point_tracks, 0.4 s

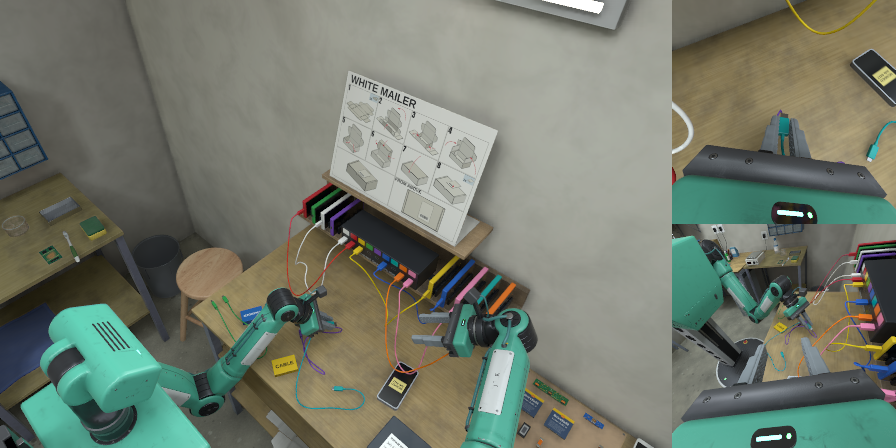R 196 239 1059, -81 11 58, 40 -64 66, 51. L -20 296 1389, 59 38 71, 23 77 -60, 15. Base. Camera 1256, -1 -72 -69
0: (472.1, 329.1, 0.989)
1: (416.4, 340.2, 1.035)
2: (424.8, 315.8, 1.082)
10: (302.6, 312.2, 1.304)
11: (329.5, 327.2, 1.379)
12: (326.9, 316.8, 1.400)
base: (0.000, 0.000, 0.000)

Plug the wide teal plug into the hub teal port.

0: (472.0, 329.0, 0.989)
1: (416.3, 340.1, 1.035)
2: (424.7, 315.7, 1.082)
10: (301.4, 304.3, 1.292)
11: (327.5, 322.9, 1.362)
12: (328.0, 316.5, 1.374)
